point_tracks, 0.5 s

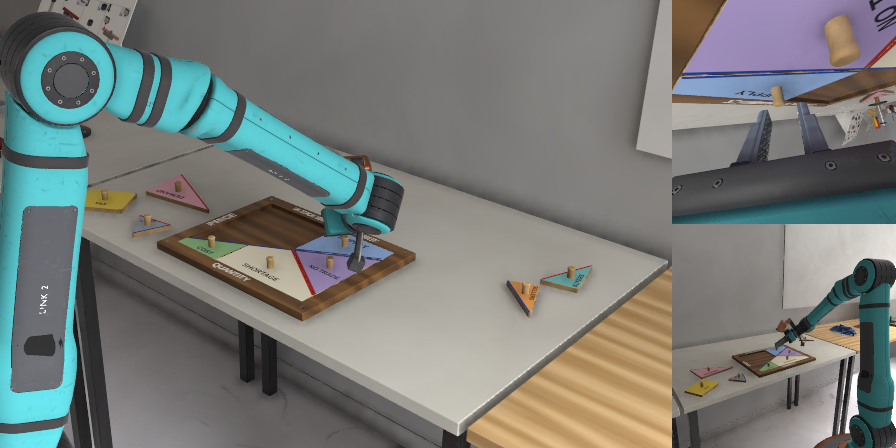R 15 9 1676, -20 19 96, -97 9 -22, 30. Base. Camera 776, 1 -90 -43
0: (358.2, 215.2, 1.561)
1: (356.9, 227.0, 1.682)
2: (330.0, 229.4, 1.671)
base: (0.000, 0.000, 0.000)

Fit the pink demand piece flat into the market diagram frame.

0: (323.0, 176.4, 1.616)
1: (309.1, 191.2, 1.734)
2: (285.2, 196.4, 1.711)
